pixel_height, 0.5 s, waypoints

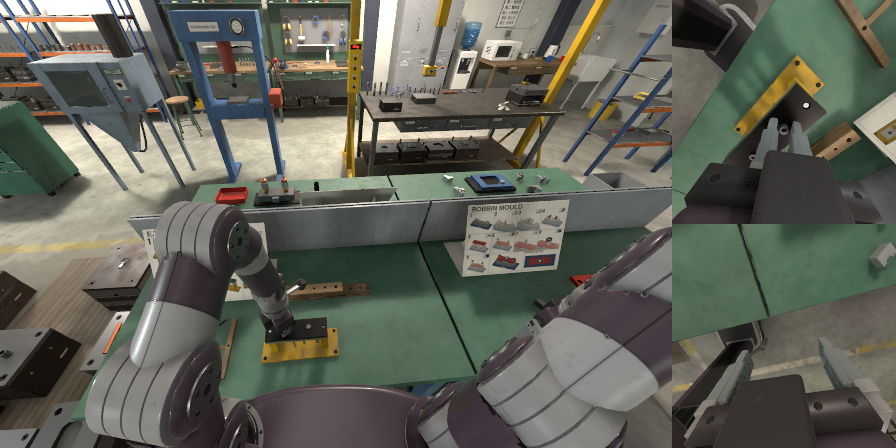R 493 600 224, 0 100 0, 100 0 2, 94. L -155 708 300, 0 100 1, -60 0 80, 20. Base. Camera 858, 0 69 72, 100 0 0

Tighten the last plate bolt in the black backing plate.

R540339258500500500500 L283326150500525500480 B500500500
